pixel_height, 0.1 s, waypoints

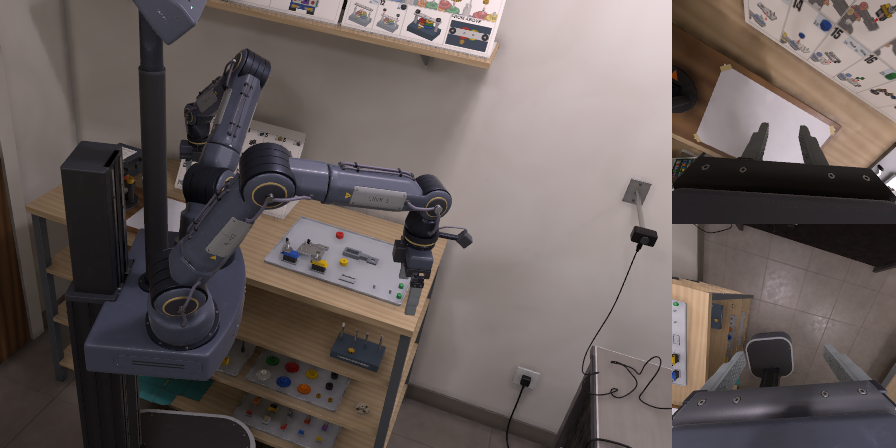R 248 777 1032, 0 100 0, 1 0 -100, 110. L -326 996 1817, 0 100 1, 99 0 12, 42. Base. Camera 1136, 7 52 85, 99 -13 0

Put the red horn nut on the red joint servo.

R406290359500500500500 L226185125500477500500 B500500499
